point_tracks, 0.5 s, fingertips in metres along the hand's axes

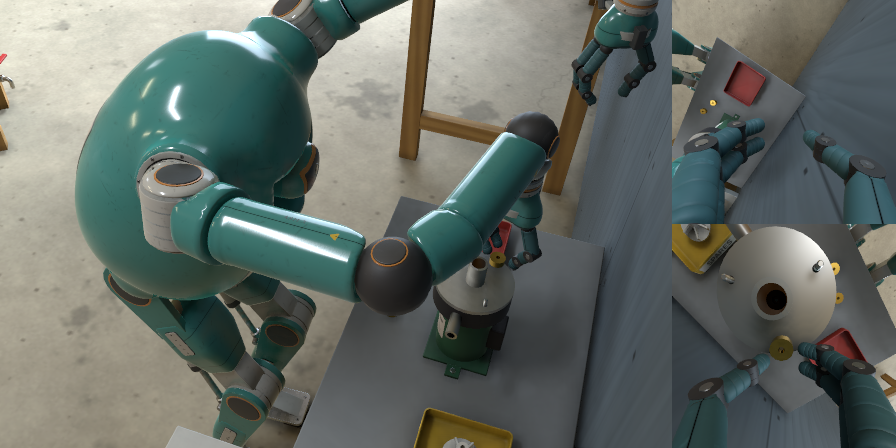R 266 44 1212, 0 69 72, -59 -58 56, 30, tips 0 -24 145, 12 23 147, -12 24 147. L 423 -209 1195, 0 68 73, 98 -12 12, 41, tips 0 30 145, 12 -29 146, -12 -29 146. Base. Camera 1098, 1 -69 -73
0: (515.8, 196.9, 1.125)
1: (514.4, 260.8, 1.198)
2: (491.6, 241.6, 1.226)
3 thumb: (0.000, -0.024, 0.145)
4 index: (0.012, 0.023, 0.147)
5 middle: (-0.012, 0.024, 0.147)
10: (627.7, 21.5, 1.108)
11: (624.4, 86.9, 1.199)
12: (587.4, 90.9, 1.191)
13 thumb: (0.000, 0.030, 0.145)
14 index: (0.012, -0.029, 0.146)
15 middle: (-0.012, -0.029, 0.146)
base: (0.000, 0.000, 0.000)

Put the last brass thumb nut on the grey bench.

0: (509.7, 202.2, 1.118)
1: (496.6, 268.7, 1.187)
2: (497.5, 244.8, 1.222)
5 middle: (-0.012, 0.024, 0.146)
10: (627.8, 21.6, 1.108)
11: (624.6, 87.0, 1.199)
12: (587.4, 91.0, 1.191)
